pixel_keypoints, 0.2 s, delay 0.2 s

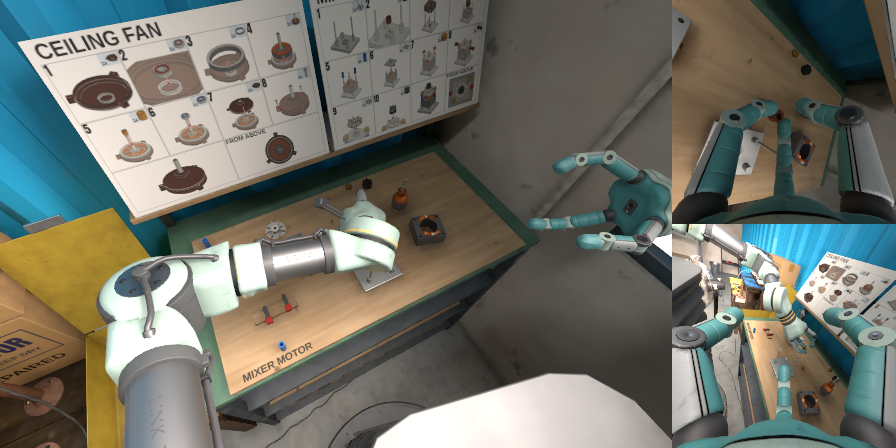R 307 -18 416, -100 7 5, -1 -67 75, 99, tips 0 -58 147, 50 29 147, -50 29 147. L 52 -17 680, 2 -21 98, 0 -98 -21, 22, tips 0 24 146, 14 -9 149, -14 -8 148. Base. Camera 683, -1 -58 -82

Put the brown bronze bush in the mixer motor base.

R815469499752527495700440503t500500500i500500500m500500500 L536560489536524492535542488t500500500i496500498m505501498 B500500500
